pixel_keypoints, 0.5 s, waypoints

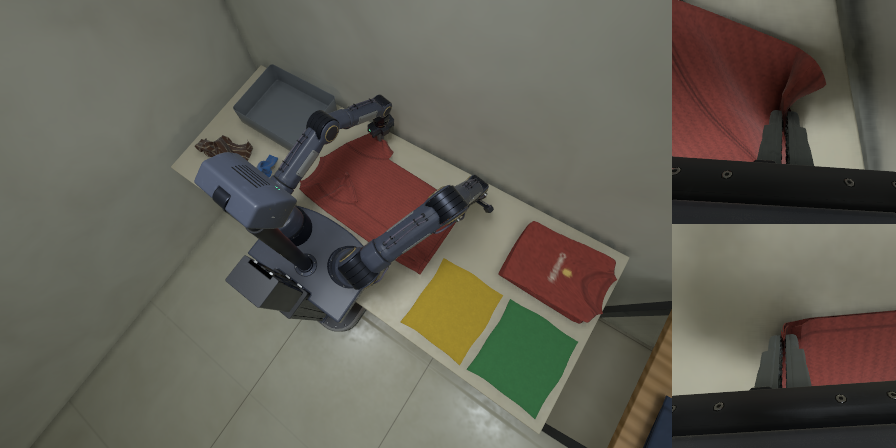R 529 -64 1337, 13 31 94, -59 78 -18, 4. L 209 -403 1465, 13 31 94, 86 -51 5, 4. Base. Camera 1341, -13 -30 -94

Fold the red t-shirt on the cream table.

R628463481622475484618484482 L536349452538371456534376455
